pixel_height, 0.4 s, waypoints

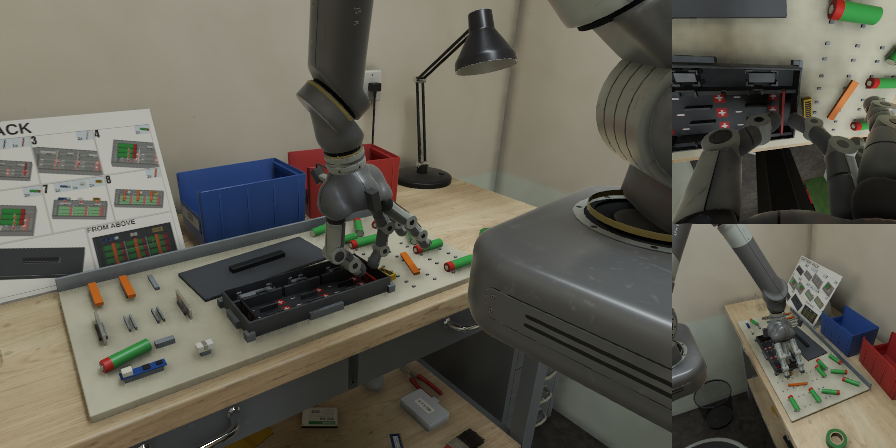R 52 379 742, 20 97 13, 82 -24 53, 8, tips 0 -16 176, 30 104 172, 0 15 178, -30 104 172. Base. Camera 436, 0 39 92, 100 -1 0

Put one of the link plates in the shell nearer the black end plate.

R341249083499500501507t500497500i500518488m500503500r500518488 B500500500
